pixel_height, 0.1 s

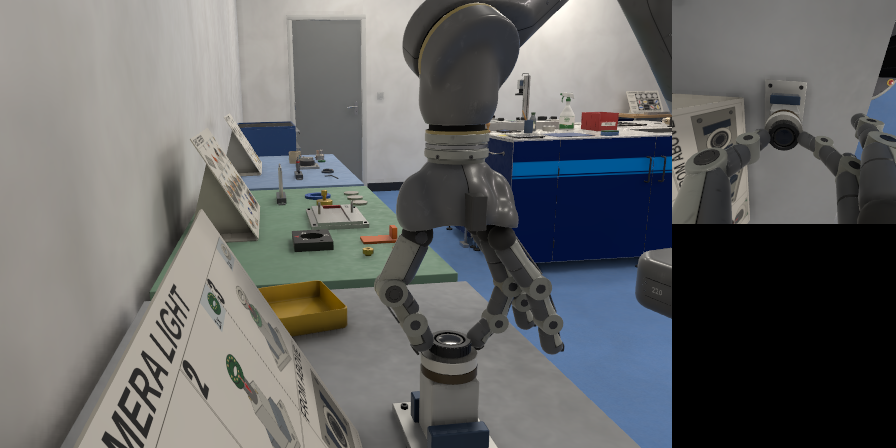R 112 244 539, 0 100 0, 99 0 13, 36, tips 0 -31 175, 30 96 176, 0 28 178, -30 95 176. Base. Camera 376, -1 23 97, 100 2 0

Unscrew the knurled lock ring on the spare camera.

R449327134500500500485t500513496i500499500m500479493r500500500 B500500500
